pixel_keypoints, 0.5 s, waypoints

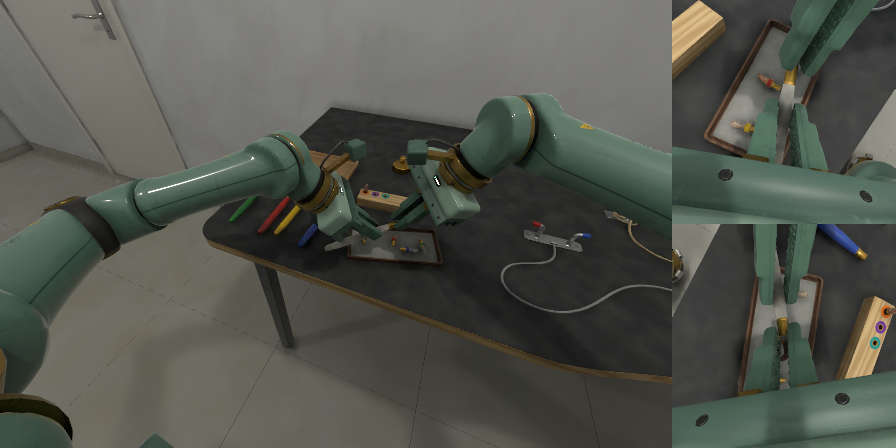R 114 -8 475, -47 49 73, -26 -87 42, 9. L 66 9 488, 70 43 57, 14 70 -70, 13. Camera 414, 0 -72 -70

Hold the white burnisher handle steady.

R620424489570505485562473499 L488457501536513510533501492
